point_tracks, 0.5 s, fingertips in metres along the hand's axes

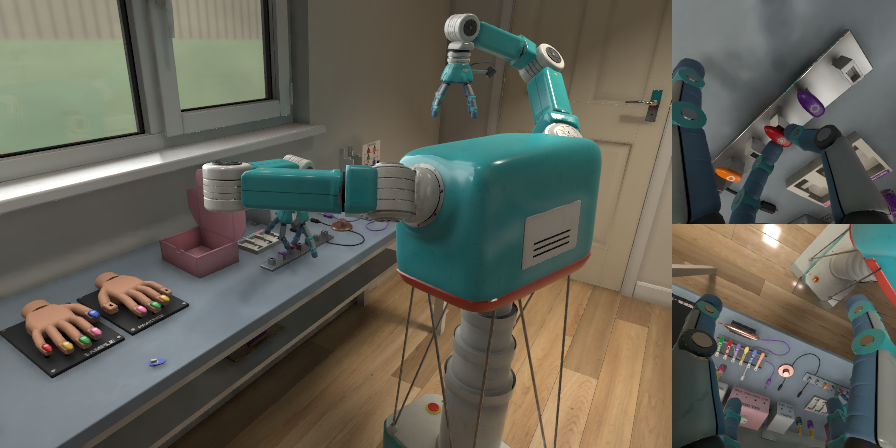R 328 -315 1286, -1 93 38, -82 21 -53, 126, tips 0 -73 123, 72 0 123, 0 72 123, -72 0 123. L -124 55 1256, -12 89 44, -59 30 -75, 7, tips 0 10 123, 84 0 117, 0 -11 123, -86 0 117. Base. Camera 560, 0 -93 -37
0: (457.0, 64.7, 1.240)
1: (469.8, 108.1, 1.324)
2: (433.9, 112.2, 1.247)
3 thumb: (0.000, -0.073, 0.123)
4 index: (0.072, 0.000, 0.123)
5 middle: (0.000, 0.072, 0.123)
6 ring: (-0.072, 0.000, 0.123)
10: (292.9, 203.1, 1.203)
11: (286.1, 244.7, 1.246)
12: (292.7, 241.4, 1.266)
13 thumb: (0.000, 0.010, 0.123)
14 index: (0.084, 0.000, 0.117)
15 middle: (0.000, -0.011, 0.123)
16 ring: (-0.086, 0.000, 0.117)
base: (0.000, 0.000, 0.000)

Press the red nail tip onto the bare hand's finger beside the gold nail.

0: (457.0, 64.7, 1.240)
1: (469.9, 108.1, 1.324)
2: (433.9, 112.2, 1.247)
10: (291.2, 185.1, 1.167)
11: (285.2, 228.1, 1.213)
12: (290.2, 225.8, 1.228)
13 thumb: (0.000, 0.005, 0.121)
14 index: (0.083, 0.000, 0.118)
15 middle: (0.000, -0.005, 0.120)
16 ring: (-0.085, 0.000, 0.117)
